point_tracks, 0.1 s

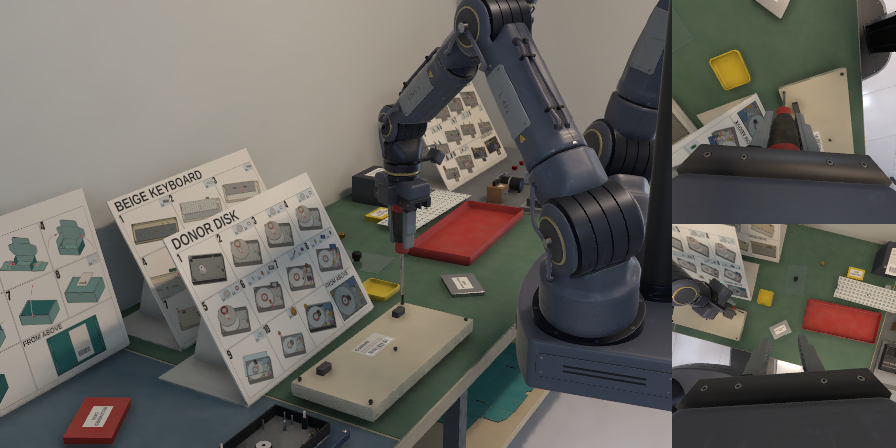R 294 -311 1700, -36 84 40, 23 -34 91, 38. L 123 27 1639, 2 94 34, 56 28 -78, 29. Base. Camera 754, -2 -94 -34
0: (513.5, 4.7, 1.651)
1: (485.1, 65.6, 1.673)
2: (487.2, 60.4, 1.727)
10: (401.2, 176.2, 1.597)
11: (408.9, 241.4, 1.619)
12: (392.9, 233.8, 1.658)
base: (0.000, 0.000, 0.000)

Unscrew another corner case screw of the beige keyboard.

0: (513.3, 4.8, 1.651)
1: (484.9, 65.6, 1.673)
2: (487.1, 60.4, 1.727)
10: (400.5, 175.9, 1.598)
11: (401.1, 239.2, 1.630)
12: (399.7, 235.3, 1.649)
